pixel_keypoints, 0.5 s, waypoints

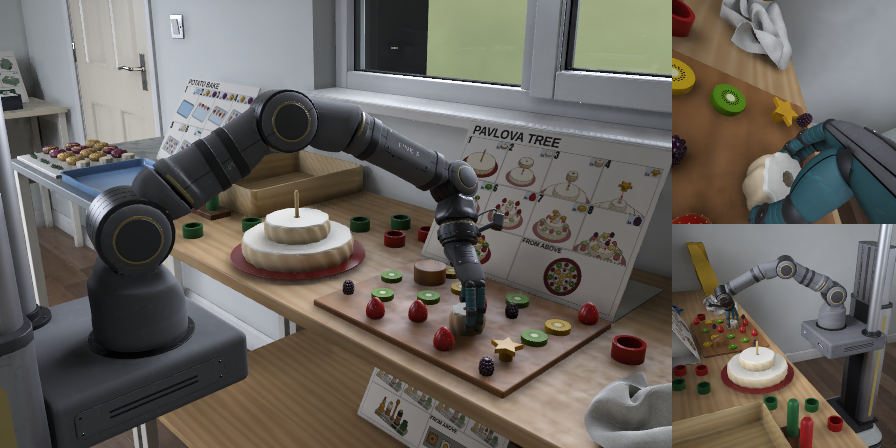R 212 145 1057, 1 95 32, 3 32 -95, 50, tips 13 8 105, 18 70 105, 3 71 105. Base. Camera 515, -1 -95 -32

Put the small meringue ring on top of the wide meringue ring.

R618487515611583507619603521t500508500i500495500m500497499 B500500500
